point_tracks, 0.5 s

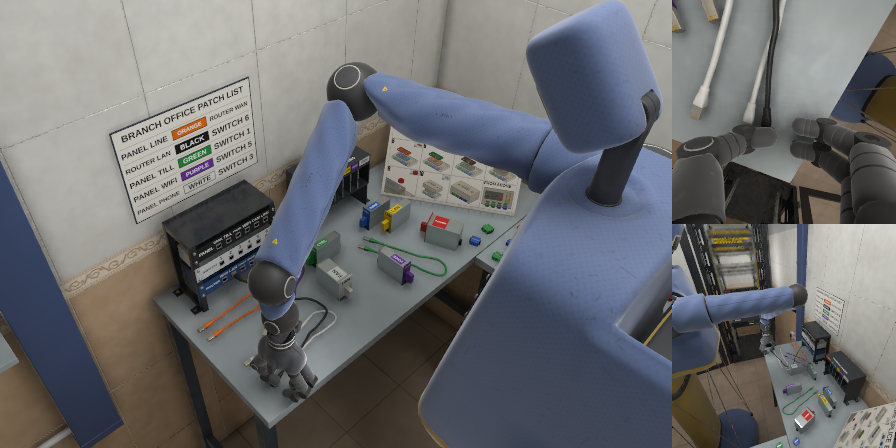R -123 377 1361, -4 73 68, 89 33 -30, 16, tips 0 -20 158, 15 18 160, -15 18 160. Base. Camera 1205, 1 -74 -67
0: (280.9, 355.5, 1.280)
1: (275.4, 382.3, 1.367)
2: (288.7, 388.7, 1.356)
3: (0.000, -0.020, 0.158)
4: (0.015, 0.018, 0.160)
5: (-0.015, 0.018, 0.160)
base: (0.000, 0.000, 0.000)

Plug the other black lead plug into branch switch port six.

0: (282.9, 366.5, 1.261)
1: (276.9, 392.9, 1.349)
2: (291.8, 400.0, 1.337)
3: (0.000, -0.024, 0.162)
4: (0.015, 0.019, 0.160)
5: (-0.015, 0.019, 0.160)
